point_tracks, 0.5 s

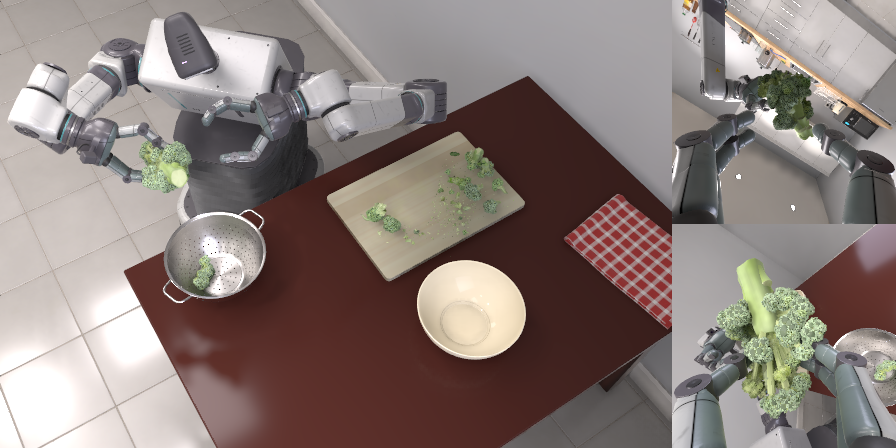R -348 -117 1397, 89 36 28, -45 79 42, 43, tips 0 -40 145, 12 18 147, -12 23 146. L -228 -166 1398, -90 41 -16, 41 91 1, 63, tips 0 40 145, 12 -40 147, -12 -40 146. Camera 1587, 2 -55 -83
0: (94.2, 138.5, 1.364)
1: (160.8, 149.1, 1.384)
2: (149.7, 175.8, 1.410)
3: (0.000, -0.040, 0.145)
4: (0.012, 0.018, 0.147)
5: (-0.012, 0.023, 0.146)
10: (273.9, 113.6, 1.417)
11: (226.3, 157.0, 1.398)
12: (208.5, 117.8, 1.397)
13: (0.000, 0.040, 0.145)
14: (0.012, -0.040, 0.147)
15: (-0.012, -0.040, 0.146)

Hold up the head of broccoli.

0: (94.5, 138.1, 1.363)
1: (159.8, 151.8, 1.386)
2: (151.3, 172.3, 1.406)
3: (0.000, -0.006, 0.135)
4: (0.012, -0.008, 0.136)
5: (-0.012, -0.004, 0.135)
10: (270.5, 114.7, 1.416)
11: (222.7, 157.9, 1.397)
12: (205.0, 118.6, 1.396)
13: (0.000, 0.041, 0.145)
